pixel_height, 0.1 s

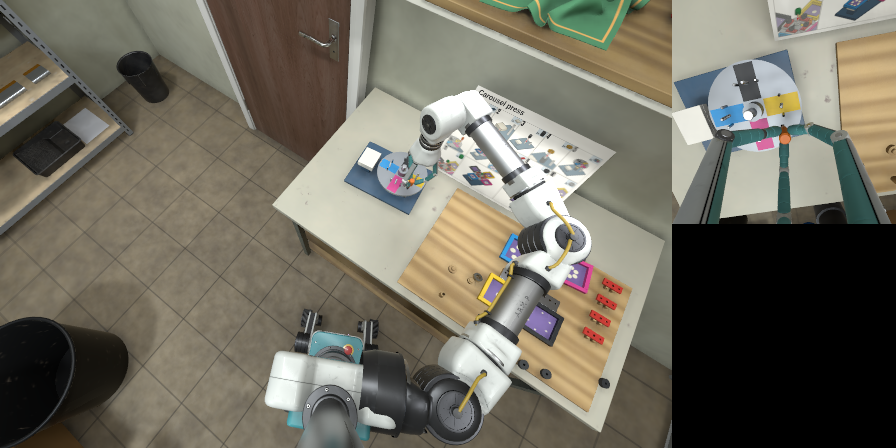R 243 840 472, 0 100 0, 25 0 -97, 13, tips 0 -11 199, 11 6 200, -13 8 199. Base. Camera 958, 0 93 36, 100 0 0

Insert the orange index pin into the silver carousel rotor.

R411180117501500500488t500510497i486492495m514492494 B500500500
